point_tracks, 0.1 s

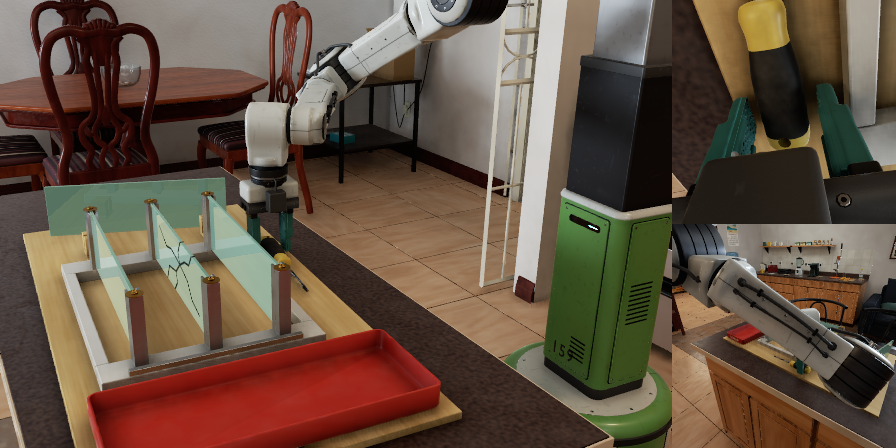R -120 39 1373, -1 94 35, -91 14 -39, 48. Base. Camera 551, 1 -94 -35
0: (267.9, 181.2, 1.331)
1: (286.7, 241.5, 1.386)
2: (251.5, 247.1, 1.359)
base: (0.000, 0.000, 0.000)

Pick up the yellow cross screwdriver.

0: (268.3, 183.2, 1.332)
1: (287.1, 243.4, 1.388)
2: (251.9, 249.0, 1.361)
